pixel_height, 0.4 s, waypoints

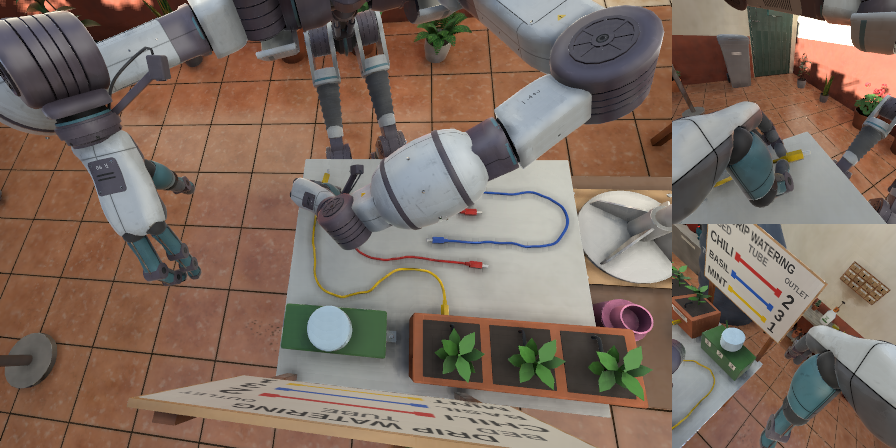R -296 445 173, 0 100 0, 17 0 -99, 119, tips 21 -14 152, 30 130 154, 6 130 155. L -140 760 387, 14 84 53, 97 1 -26, 0, tips 24 -42 134, 28 -67 136, 9 -56 78. Base. Camera 792, -13 93 35, 99 14 0

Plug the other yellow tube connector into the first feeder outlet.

R185226346t500500500 L328196056475551503500t501492497i501506497m500500500 B500500500
